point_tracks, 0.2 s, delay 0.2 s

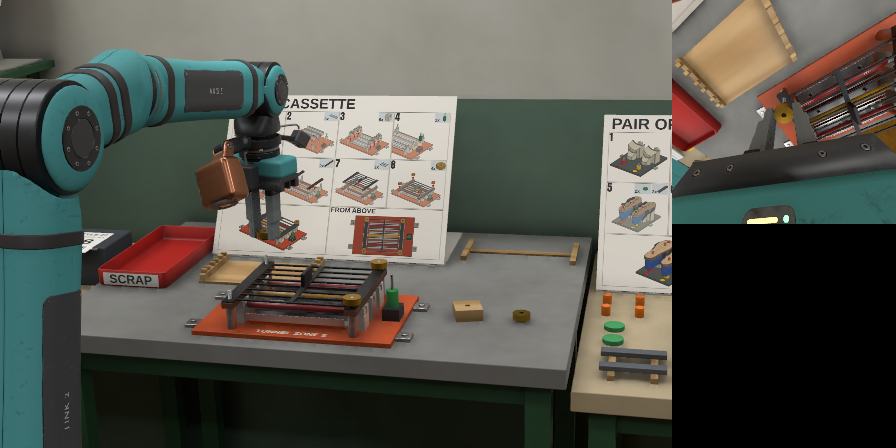R -112 10 1720, 5 96 28, 83 12 -54, 24. Camera 598, -4 -96 -28
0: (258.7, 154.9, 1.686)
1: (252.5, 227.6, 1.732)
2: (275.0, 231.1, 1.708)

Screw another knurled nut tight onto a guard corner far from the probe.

0: (257.8, 155.9, 1.686)
1: (257.6, 229.4, 1.726)
2: (267.9, 231.0, 1.715)
